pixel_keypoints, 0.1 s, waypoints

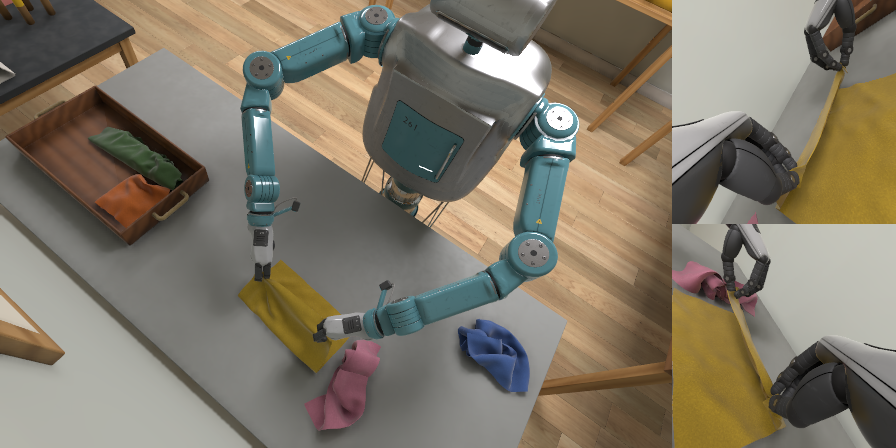R -185 124 951, -12 67 73, 2 74 -67, 0, tips 15 42 122, 21 55 124, 4 57 124. L -21 269 895, -35 48 81, 92 4 38, 0, tips 16 -41 122, 21 -56 124, 4 -56 124. Base. Camera 1792, 12 -47 -87

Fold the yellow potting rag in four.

R436534516437565522436575524t501507497i500495498m500497499 L512640523502658524495660526t500495498i499504498m500500500 B500500500
